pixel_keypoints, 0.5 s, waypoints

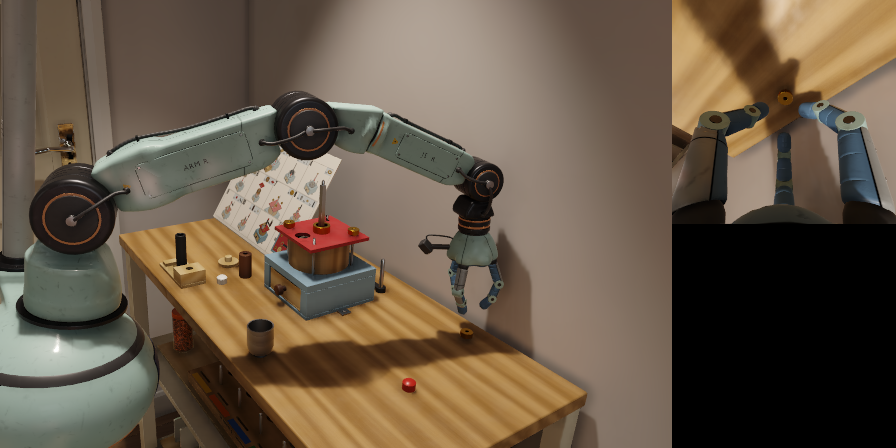R 263 153 1189, 1 94 33, 58 -27 77, 41, tips 0 -28 147, 24 14 147, -24 14 147. Base. Camera 641, 5 -93 -36

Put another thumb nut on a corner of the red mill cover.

R633577521624665523635649518t500500500i500500500m500500500 B500500500
